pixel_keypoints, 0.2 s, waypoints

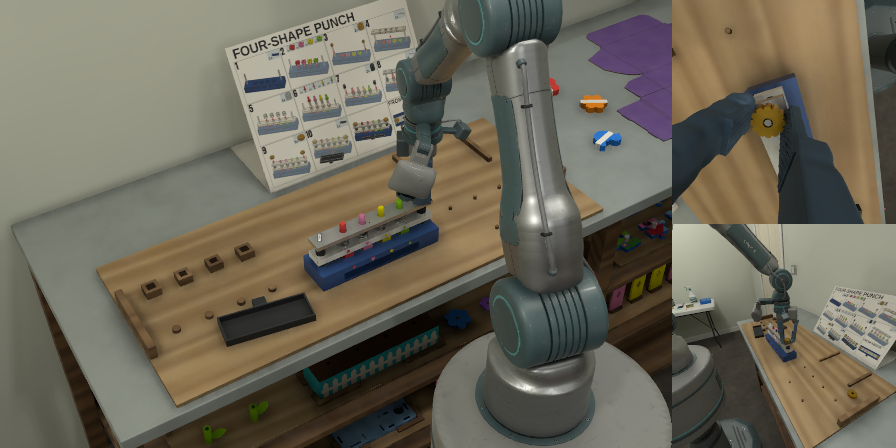R 156 -50 1696, 5 76 64, -6 65 -76, 28. Base. Camera 1174, -4 -76 -65

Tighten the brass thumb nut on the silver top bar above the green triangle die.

R581376501583452494577461508 B500500500
